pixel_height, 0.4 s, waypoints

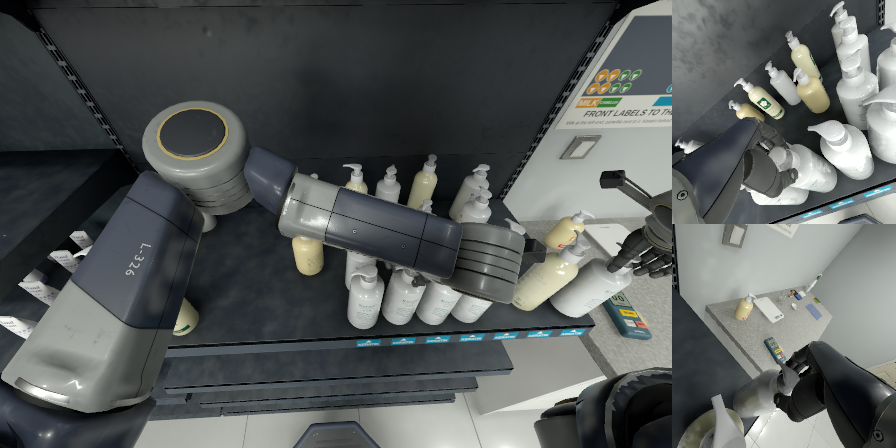R 563 415 287, 1 100 2, 94 -2 34, 24, tips 12 29 123, 17 69 126, 3 67 126, -13 60 122, -28 62 109. L 145 416 266, 0 100 2, 14 2 -99, 24, tips 17 -27 124, 19 -68 126, 4 -64 125, -13 -59 121, -27 -61 109. Base. Camera 595, 0 72 69, 100 0 0

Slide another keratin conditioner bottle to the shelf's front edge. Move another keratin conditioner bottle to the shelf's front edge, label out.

R620262182500501500485t507538482i502471489m502484493r500500500l500500500 L410271181500500500486t501464484i501527489m500511496r500500500l500499500 B500500500
